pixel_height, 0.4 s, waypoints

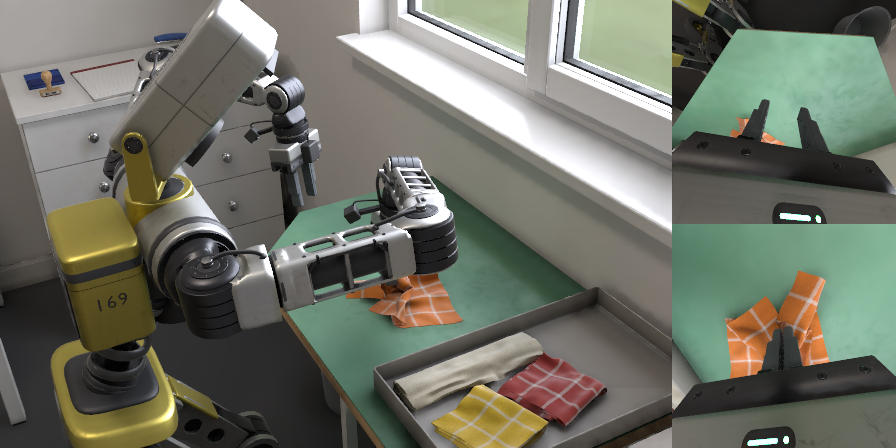R 58 829 1218, -13 99 -6, -40 1 92, 3. L -100 743 1394, 12 99 -8, 50 1 87, 41. Base. Camera 875, -3 50 86, 100 5 0

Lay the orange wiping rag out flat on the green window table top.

R356289040507500485503 L304194132
